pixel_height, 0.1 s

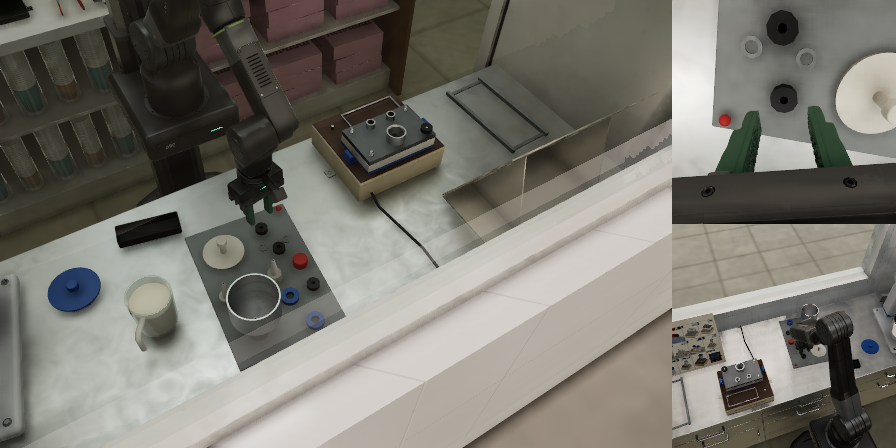R -133 1024 803, 0 100 0, -73 0 -69, 39. Base. Camera 1099, 3 80 60, 100 -3 0

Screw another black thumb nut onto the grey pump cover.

R260220046 B500500500
